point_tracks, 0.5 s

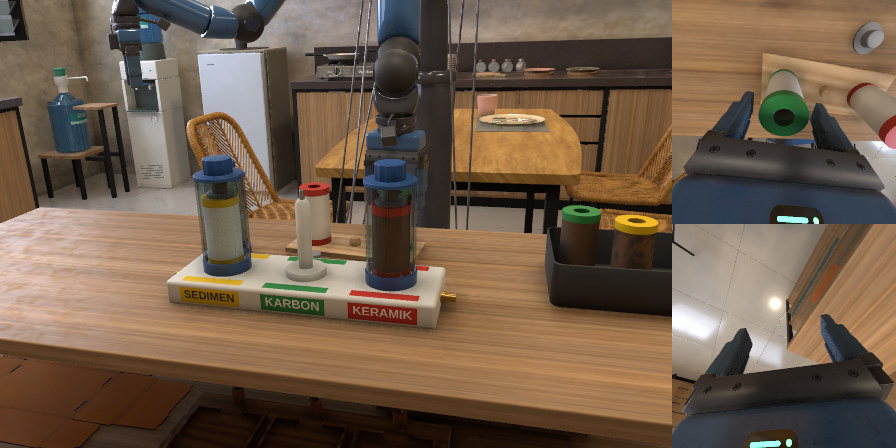R -497 -352 1454, 4 95 32, 39 28 -88, 94. L 108 -44 1062, 4 95 32, -92 -10 39, 78. Base. Camera 409, -4 -95 -32
0: (126.4, 29.4, 1.415)
1: (131.8, 78.9, 1.504)
2: (135.7, 82.1, 1.404)
10: (394.8, 132.2, 1.023)
11: (369.5, 196.2, 1.081)
12: (421.5, 200.7, 1.043)
base: (0.000, 0.000, 0.000)

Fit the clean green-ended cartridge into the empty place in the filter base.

0: (126.3, 29.4, 1.415)
1: (131.7, 79.0, 1.504)
2: (135.7, 82.2, 1.404)
10: (394.9, 132.4, 1.023)
11: (381.7, 197.4, 1.072)
12: (408.8, 199.7, 1.052)
